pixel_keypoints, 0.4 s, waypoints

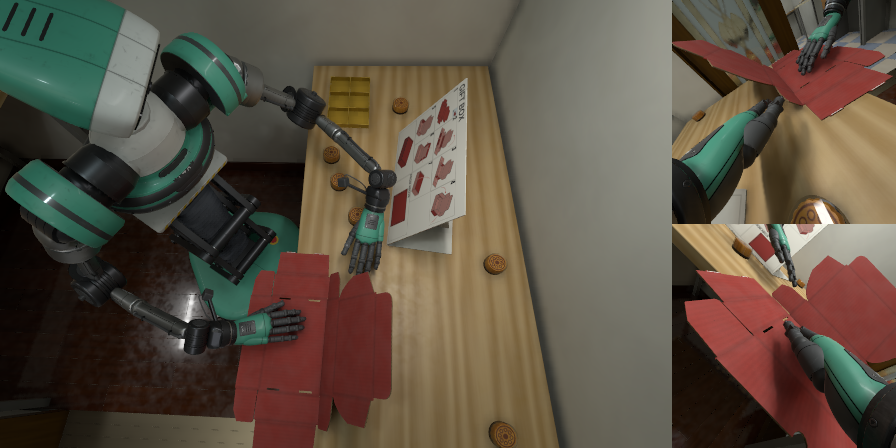R -180 286 970, 27 34 90, 94 -31 -17, 20, tips 55 104 75, 27 135 105, 6 143 113, -16 137 105, -40 123 85. L 63 65 1018, -16 53 83, 15 -82 55, 30, tips 55 -104 74, 27 -143 97, 4 -153 102, -18 -145 98, -40 -122 85. Base. Camera 1758, -3 -40 -92

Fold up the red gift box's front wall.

R384660469399668473414662473t500500500i500508492m498509490r498508492l500499500 L502476525498501520496518526t500500500i500500500r500500500 B500500500
